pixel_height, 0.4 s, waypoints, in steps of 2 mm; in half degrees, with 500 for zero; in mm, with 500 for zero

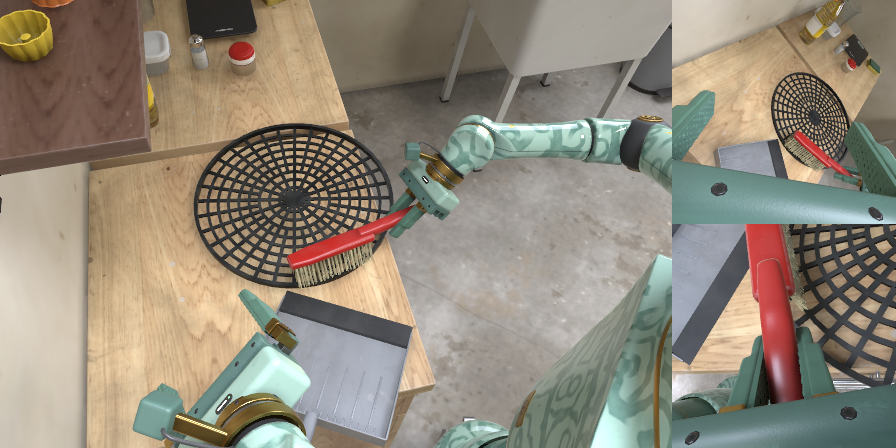R 124 868 565, -62 67 -40, -40 17 90, 22. L -111 524 195, -44 53 72, 64 -38 67, 110. Camera 1817, 2 84 55, 100 -2 0

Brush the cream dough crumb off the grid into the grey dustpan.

R379201476524500511478 L209348646
